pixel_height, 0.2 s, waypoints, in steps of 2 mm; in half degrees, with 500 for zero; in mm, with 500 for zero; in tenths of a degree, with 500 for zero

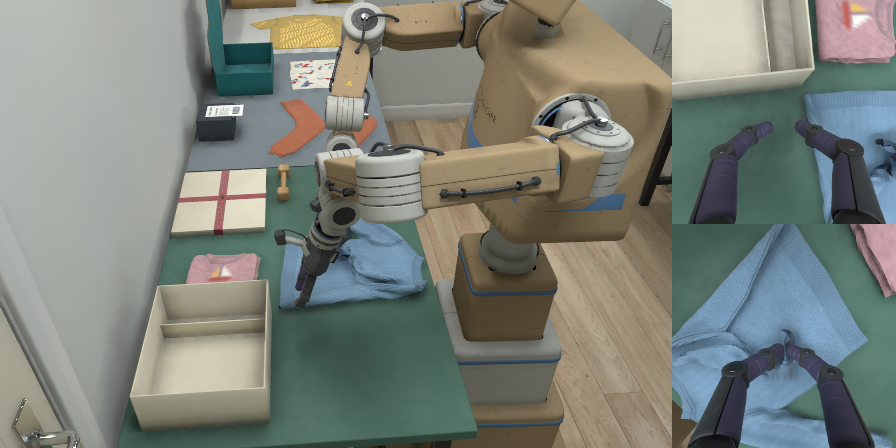R -23 835 1021, -12 97 -20, -80 3 60, 0, tips 0 -7 147, 0 9 148. L -81 797 831, -34 94 4, 0 -5 100, 25, tips 0 21 146, 0 -20 147. Base. Camera 1694, -1 60 80, 100 1 0

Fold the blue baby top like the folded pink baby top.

R326243431500517498500t500519490i500472485 L299292449500500500501t500500500i500500500 B500500500
